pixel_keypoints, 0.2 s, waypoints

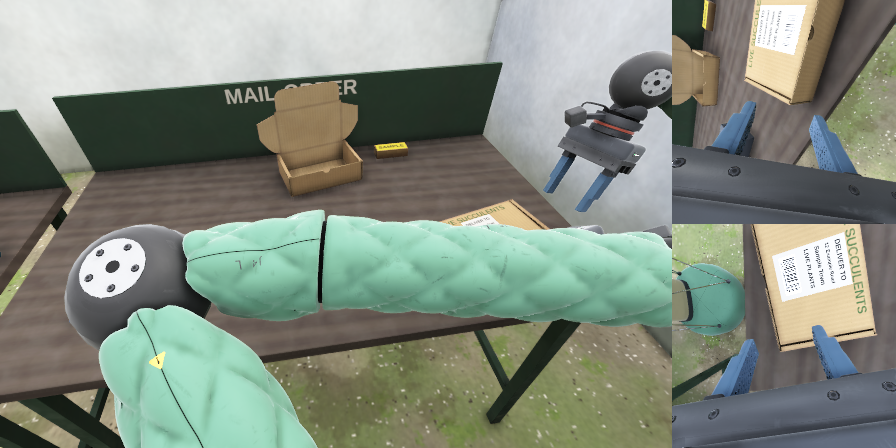R 434 -53 649, -27 83 48, -36 -55 75, 60. L 293 68 525, -16 7 98, 28 96 -2, 60. Base. Camera 1416, -3 -74 -67

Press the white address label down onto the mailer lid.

done
